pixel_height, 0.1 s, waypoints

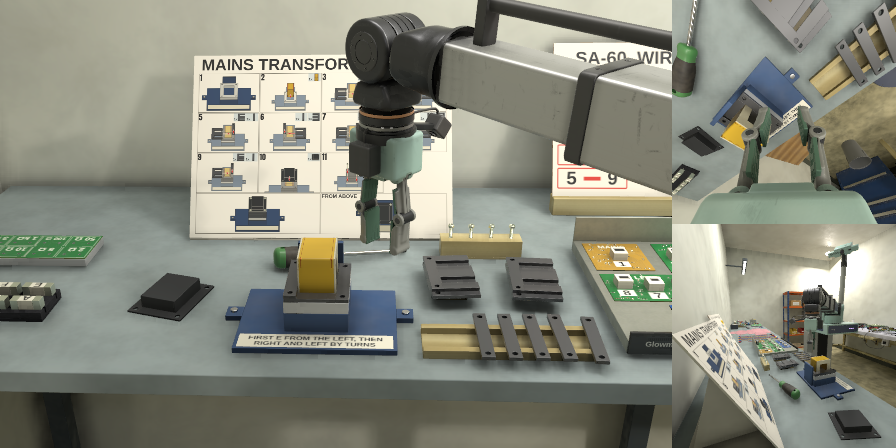R 53 382 810, 0 100 0, 71 0 -71, 35. Base. Camera 505, -1 41 91, 100 2 0

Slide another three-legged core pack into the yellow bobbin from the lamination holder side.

R412241100500534500500 B500500500
